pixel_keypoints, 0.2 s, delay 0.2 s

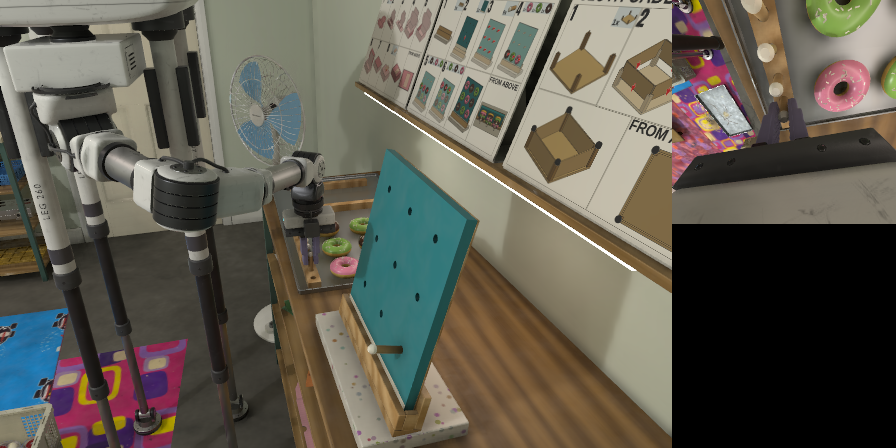R -59 80 1151, 1 90 44, 98 -11 19, 13. Base. Camera 1430, -2 -90 -44

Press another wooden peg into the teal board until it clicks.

R470457475469530479478528477 B500500500
